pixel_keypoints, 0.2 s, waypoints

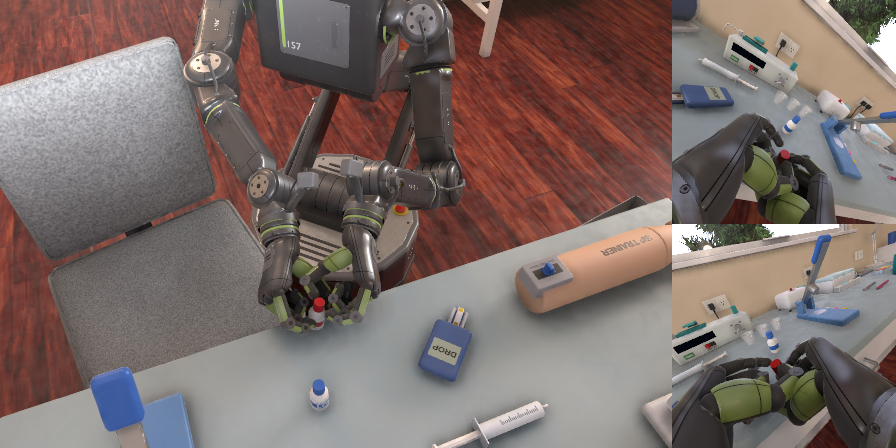R -22 144 805, 65 76 5, -54 51 -66, 8, tips 18 30 106, 19 62 108, 6 45 63, -10 43 56, -22 42 51. L -29 123 782, -74 66 -9, -62 -63 48, 13, tips 18 -27 105, 17 -67 108, 7 -44 72, -10 -40 62, -22 -40 57. Camera 720, -1 -65 -76

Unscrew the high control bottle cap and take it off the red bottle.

R432554500490640498482652504t501509496i501488494m500500500r500500500l500500500 L543548496471612506485642502t498505500i500500500m500500501r500500502l501500501
